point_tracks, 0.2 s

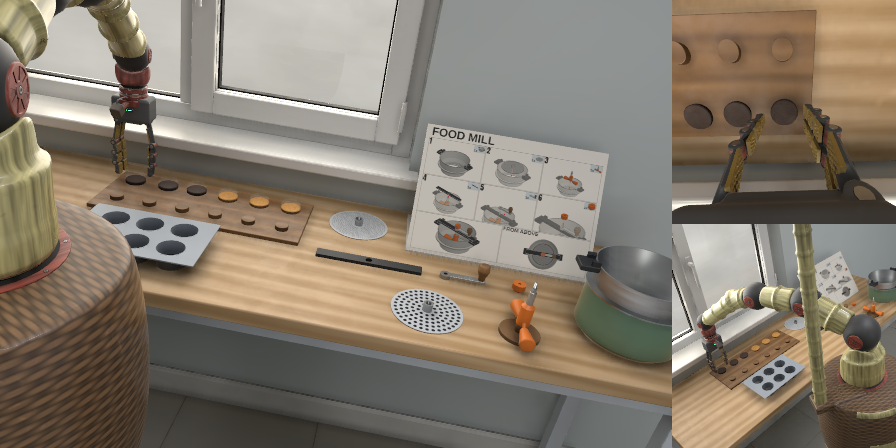R -499 -145 1455, -13 88 46, -98 -17 6, 63. Base. Camera 668, 13 -88 -47
0: (133.5, 118.7, 1.400)
1: (151.1, 167.7, 1.453)
2: (119.0, 162.2, 1.457)
base: (0.000, 0.000, 0.000)

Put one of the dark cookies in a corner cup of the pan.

0: (133.8, 120.3, 1.402)
1: (151.4, 169.1, 1.456)
2: (119.4, 163.6, 1.460)
